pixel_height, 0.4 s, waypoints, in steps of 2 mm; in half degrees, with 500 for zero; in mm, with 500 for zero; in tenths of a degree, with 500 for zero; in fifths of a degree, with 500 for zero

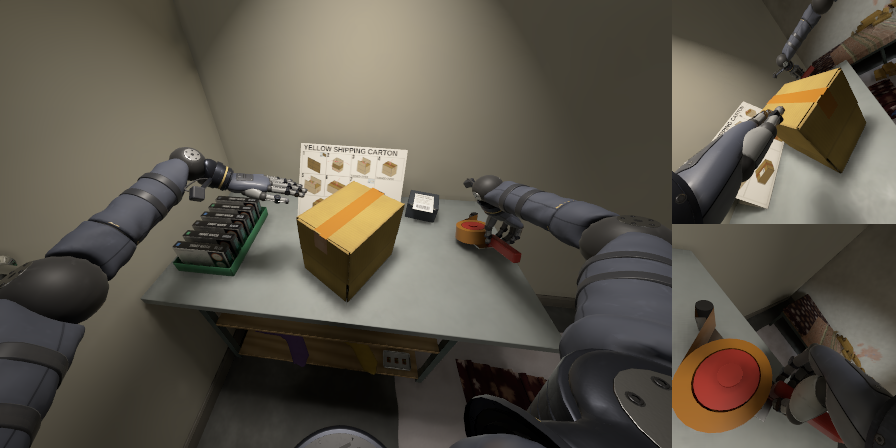R 527 532 529, 2 99 -15, 100 0 10, 16, tips 11 26 125, 21 58 125, 0 56 122, -12 55 120, -27 55 109. L -178 390 494, 26 96 8, -92 28 -26, 30, tips 55 -104 74, 27 -144 97, 5 -153 102, -18 -145 98, -40 -125 83. Base. Head -19 41. Camera 1397, 0 66 75, 100 0 0

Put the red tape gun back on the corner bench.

R491245412528500504485t502538485i500490497m505485492r501497499l499500500 L271211504t499500500i500500500m500500500r500500500l500500501 B500500500
